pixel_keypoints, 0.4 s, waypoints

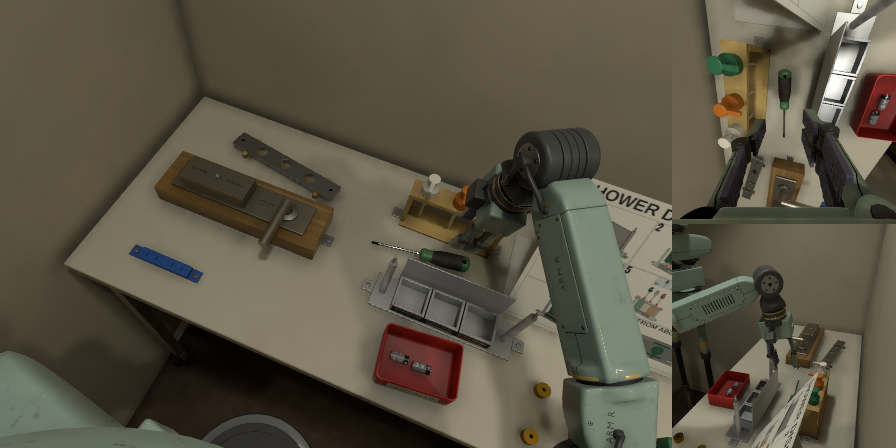R 222 8 732, -13 34 93, -26 90 -36, 46. Base. Camera 797, 7 -52 -85

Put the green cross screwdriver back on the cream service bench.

done
